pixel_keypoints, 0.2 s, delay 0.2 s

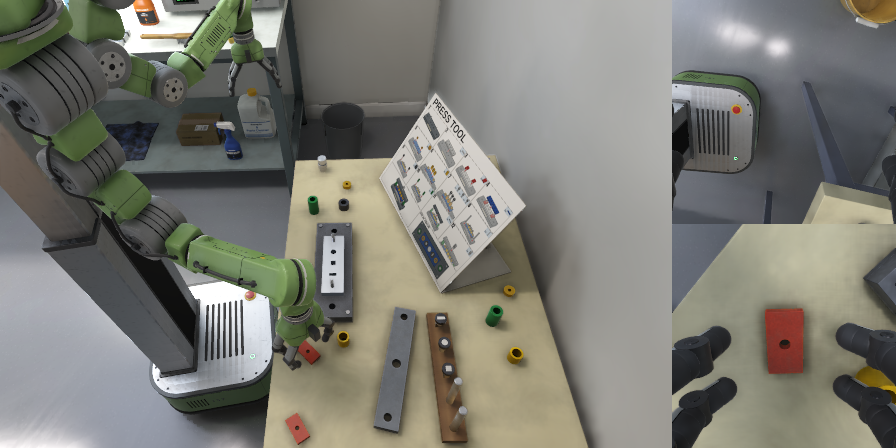R -65 258 937, 5 63 77, 71 -57 42, 62, tips 18 -39 147, 18 39 146, -18 40 147, -18 -40 147. L -255 -435 1370, 5 64 77, 97 -22 11, 126, tips 18 74 147, 18 -74 147, -18 -74 147, -18 74 147. Base. Camera 927, -5 -64 -77

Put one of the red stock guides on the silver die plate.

R463640502456696503482661500t500504500i500496501m500496500r500504500 L410238500 B500500500
